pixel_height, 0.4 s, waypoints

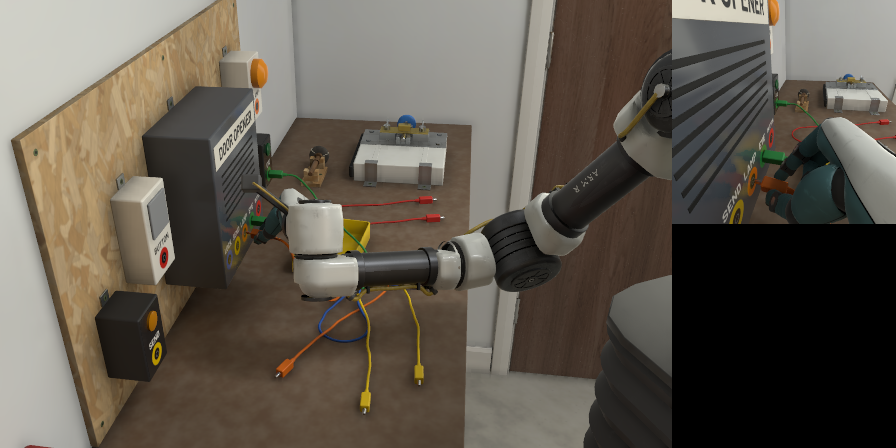R -129 574 1005, -57 72 38, 29 -25 92, 3, tips 16 33 124, 16 57 126, 7 45 64, -10 43 57, -22 41 52. Base. Camera 700, -1 49 87, 100 2 0

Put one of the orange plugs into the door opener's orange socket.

R259231126500500500498t501508498i501492497m500500499r500500500l501501499 B500500500
